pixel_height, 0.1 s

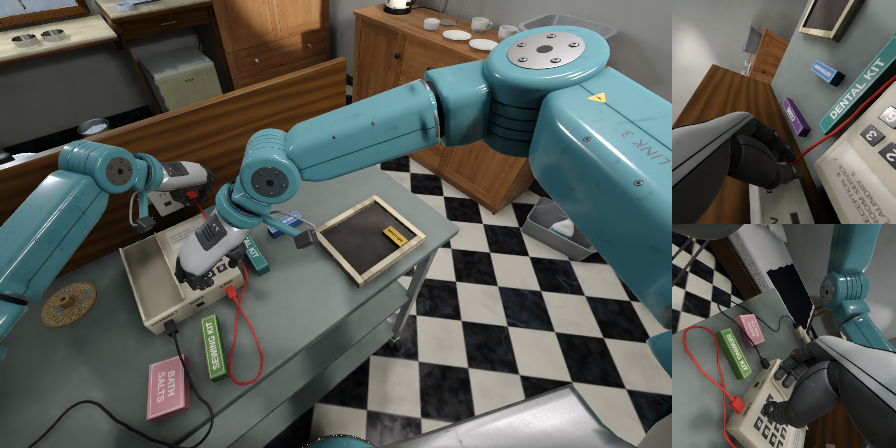R -187 415 254, -19 95 25, -81 0 -59, 29, tips 15 25 124, 24 69 125, 7 69 125. L -306 457 457, -29 91 29, -71 0 -71, 11, tips 20 -40 125, 22 -56 125, 4 -74 125. Base. Camera 554, 0 76 64, 100 0 0

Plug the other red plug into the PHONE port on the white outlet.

R218268139500500500501t500499500i500500500m500500500 L192198095500511500489t492494498i499507498m500500500 B500500500
